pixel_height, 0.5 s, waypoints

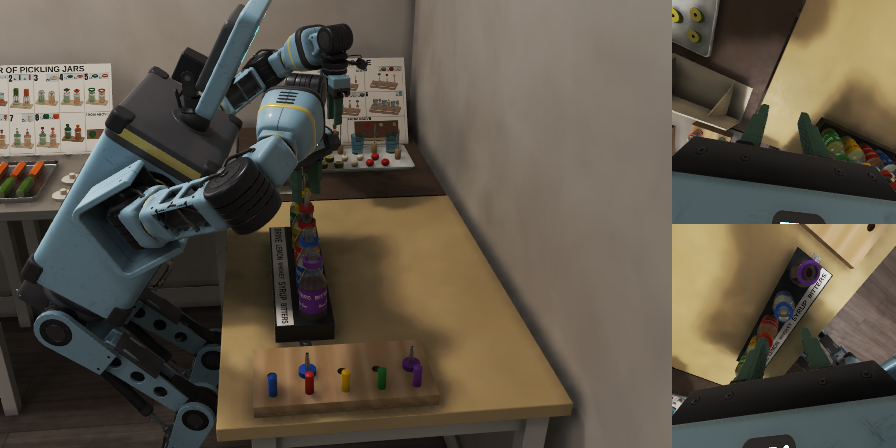R -55 591 1286, -1 100 0, -62 0 -78, 46. L 1 601 1788, 0 100 -1, 33 -1 -94, 42. Base. Camera 861, 0 46 89, 100 -1 0

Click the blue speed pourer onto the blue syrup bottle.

R306238225500500500500 L334116260 B500500500
